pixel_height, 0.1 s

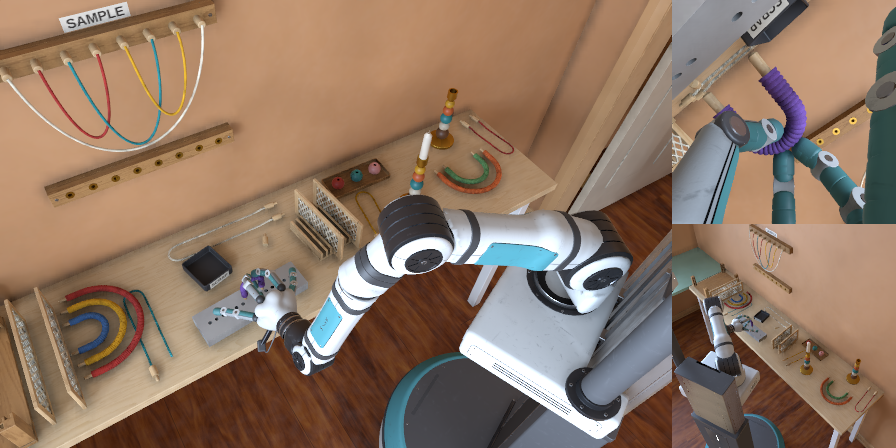R -149 1055 665, -58 16 80, -7 -99 15, 13, tips 0 -15 146, 102 -33 138, 9 11 145, -9 11 146, -102 -33 138. Base. Camera 1178, 3 78 62, 100 -4 0

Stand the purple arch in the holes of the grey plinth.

R250282113501497501487t500503499i504499497m499499499r501498499l500500500 B500500500
